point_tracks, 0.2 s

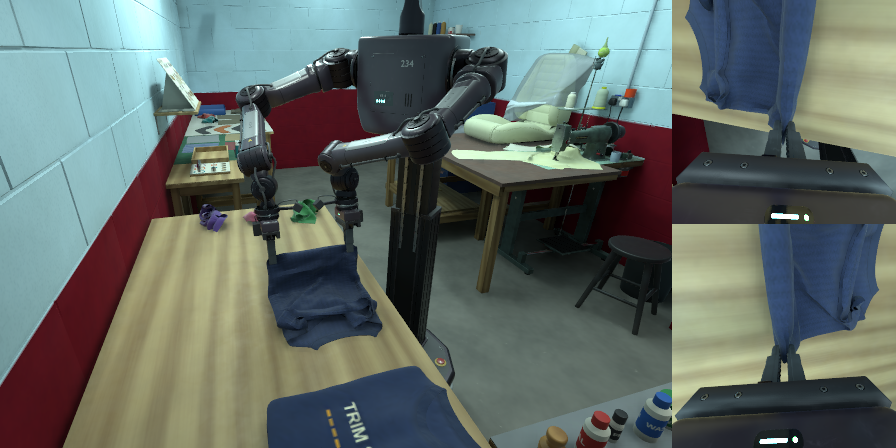R -183 101 1077, 6 97 24, 27 22 -94, 8. L 40 71 1128, 7 97 23, -27 -20 94, 6. Base. Camera 1463, 0 -91 -42
0: (267.1, 217.6, 1.048)
1: (270.9, 256.5, 1.090)
2: (272.0, 259.5, 1.063)
10: (345.7, 207.6, 1.100)
11: (346.9, 245.4, 1.140)
12: (349.5, 247.7, 1.115)
base: (0.000, 0.000, 0.000)

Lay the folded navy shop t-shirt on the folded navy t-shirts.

0: (267.3, 212.7, 1.032)
1: (271.1, 252.9, 1.071)
2: (272.1, 255.6, 1.044)
10: (347.1, 203.5, 1.082)
11: (348.7, 242.6, 1.116)
12: (350.9, 244.3, 1.095)
